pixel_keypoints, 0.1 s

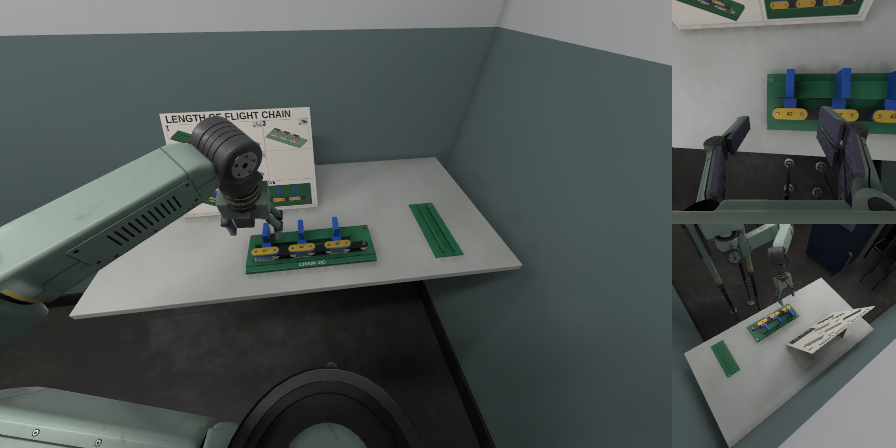R -182 11 550, -14 46 88, 99 -3 17, 85. Base. Camera 529, 0 -71 -71

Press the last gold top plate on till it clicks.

R408463480392504486444502491 B500500500
